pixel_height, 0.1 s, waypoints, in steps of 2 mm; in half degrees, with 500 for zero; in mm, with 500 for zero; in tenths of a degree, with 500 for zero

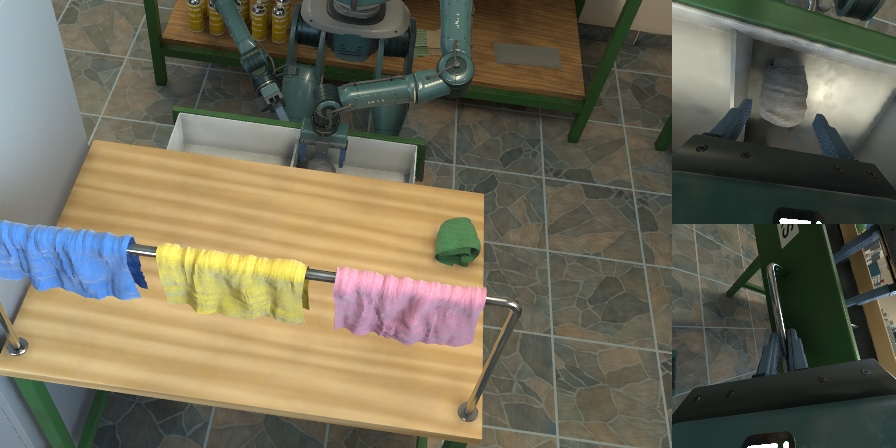R -19 1514 1483, 49 46 -74, -6 -83 -56, 12. L 68 1459 1332, 0 100 4, 99 0 -12, 86. Base. Camera 2210, 6 79 61, 100 -7 0

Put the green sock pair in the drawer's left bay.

R288128347502500500489 L322155381500500499503 B499500500
